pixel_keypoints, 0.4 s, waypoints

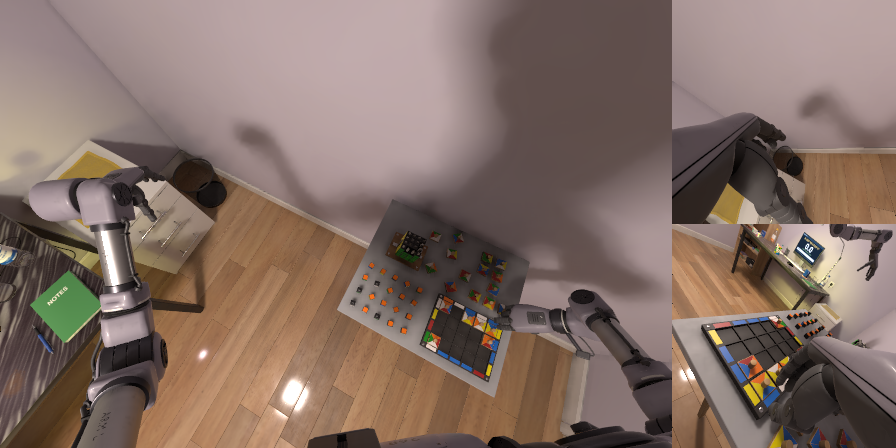R 547 325 823, -1 37 93, -100 -8 2, 24, tips 15 27 124, 22 66 126, 5 66 125, -11 40 66, -27 38 59. L -481 -71 680, 0 36 93, 14 92 -36, 96, tips 15 12 123, 26 -105 124, 5 -106 125, -16 -106 122, -40 -102 103. Base. Camera 946, 0 -36 -93

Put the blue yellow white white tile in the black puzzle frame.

R699625542678632534668623540t500500500i500500500m500499500r500500500l500500500 L284421500 B500500500
